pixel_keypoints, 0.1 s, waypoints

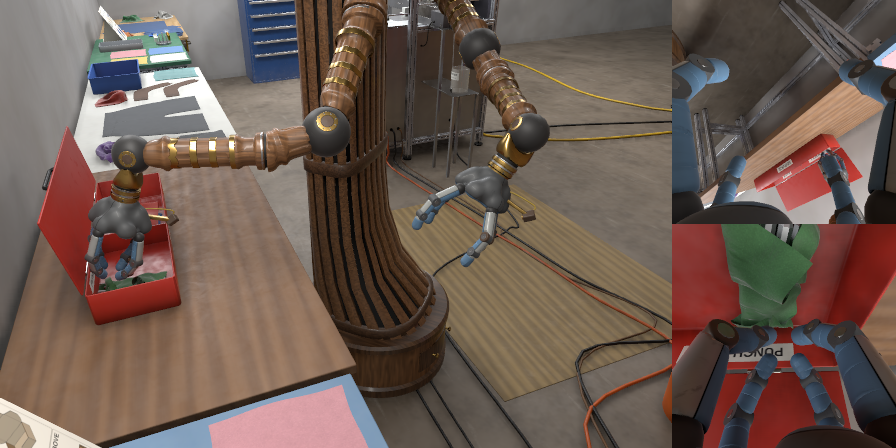R -518 102 1152, -31 88 35, -39 22 -89, 31, tips 0 -25 179, 25 0 179, 0 25 179, -25 0 179. L 253 30 1131, -54 79 29, 29 50 -82, 160, tips 0 89 179, 90 0 179, 0 -90 179, -90 0 179. Base. Camera 1599, -3 -86 -51

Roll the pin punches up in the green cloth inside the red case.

R285488488289549496269562491t500497500i503500500m500504500r497500500 L642455499628550503593490497t500501500i501500499m500501500r500500499 B500500500
